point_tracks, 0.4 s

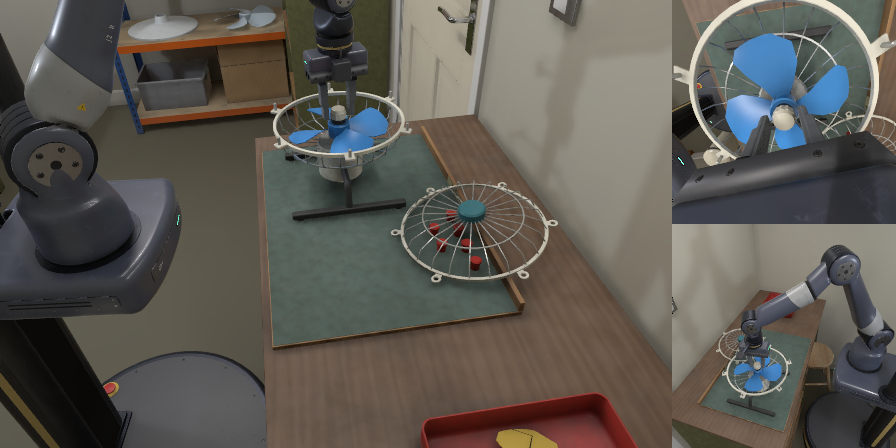R 4 -224 998, 5 77 64, 95 -23 20, 41. Base. Camera 1465, -4 -77 -64
0: (334.1, 49.0, 0.922)
1: (322.2, 112.0, 0.992)
2: (351.6, 106.4, 1.005)
base: (0.000, 0.000, 0.000)

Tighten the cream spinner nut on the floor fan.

0: (333.8, 49.3, 0.922)
1: (330.9, 116.6, 0.978)
2: (342.9, 102.8, 1.020)
